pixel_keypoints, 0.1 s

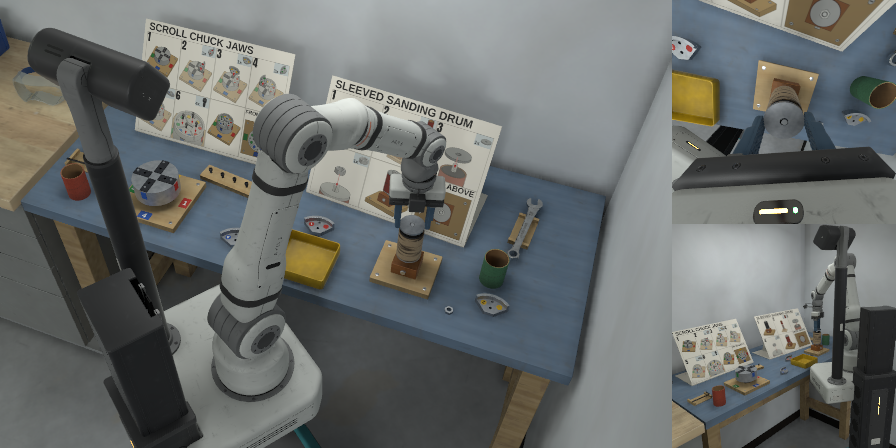R 164 -5 1570, -1 66 75, 100 5 -3, 53. Base. Camera 2203, 1 -66 -75

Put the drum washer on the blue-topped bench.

R573414493553471495583478492 B500500500
